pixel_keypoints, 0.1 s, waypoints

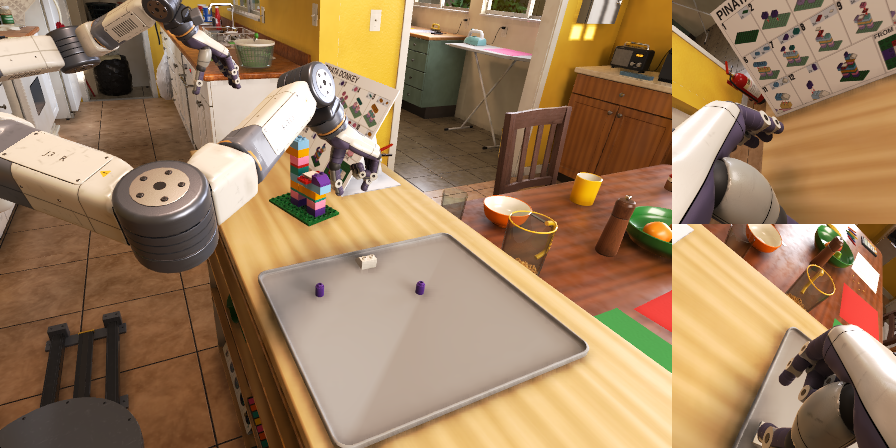R 32 -73 823, -5 86 51, 90 -18 40, 24, tips 15 20 124, 15 74 125, 6 43 74, -10 40 66, -22 39 59. L -302 -348 1075, -4 87 50, -69 33 -64, 96, tips 15 12 123, 21 -106 124, 4 -106 125, -13 -107 122, -28 -104 102. Camera 495, 4 -87 -50

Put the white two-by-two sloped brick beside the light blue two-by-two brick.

R536432490519520491539514491t500500500i500500500m500500500r500500500l500499500 L376218500361299500400290500
